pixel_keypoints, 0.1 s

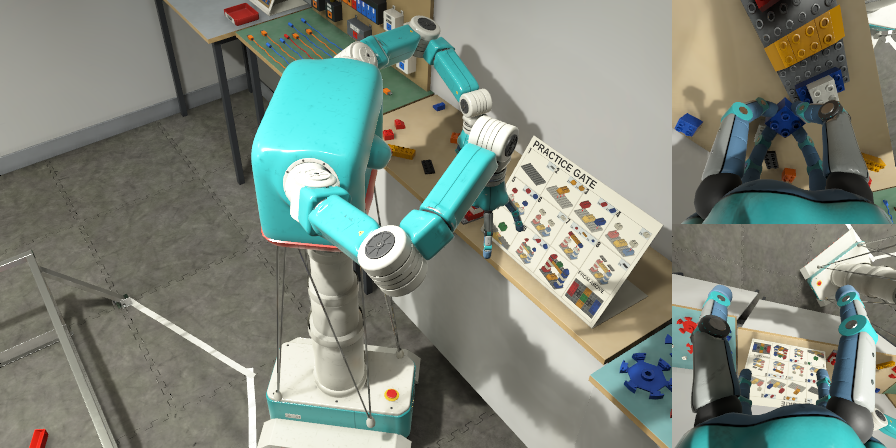R 290 6 1412, 4 74 67, 2 -67 74, 126, tips 0 -73 123, 72 0 123, 0 72 123, -72 0 123. L 392 -169 2083, 5 75 66, -72 49 -49, 25, tips 0 20 123, 18 0 122, 0 -19 123, -21 0 122. Base. Camera 1375, -5 -74 -67

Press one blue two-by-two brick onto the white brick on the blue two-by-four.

R650433500t500500500i500500500r500500500 L623363496616416499624411493t500477486i471500481m500534477r533500479 B500500500
